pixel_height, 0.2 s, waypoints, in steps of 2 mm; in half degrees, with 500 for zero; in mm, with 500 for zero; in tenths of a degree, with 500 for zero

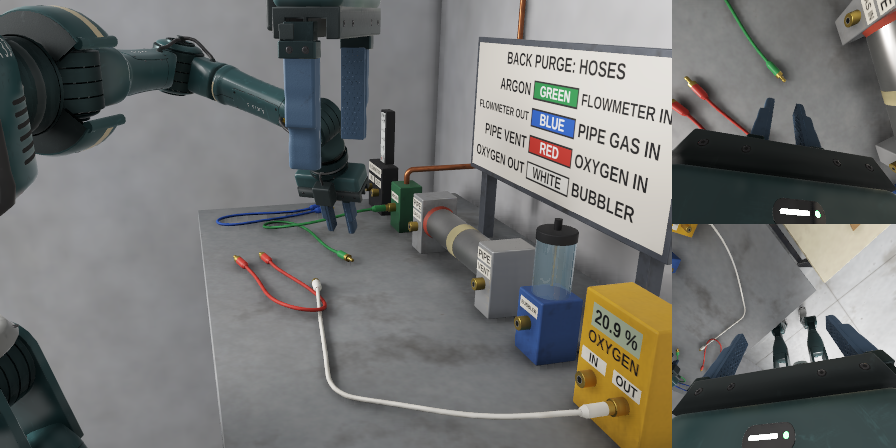R -3 87 485, 0 100 0, -30 0 -95, 110. L 9 344 1066, 17 91 38, 92 -1 -39, 28. Base. Camera 1288, 0 31 95, 100 0 0

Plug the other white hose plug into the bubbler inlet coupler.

R331135601 L333234471500476501500 B500500500
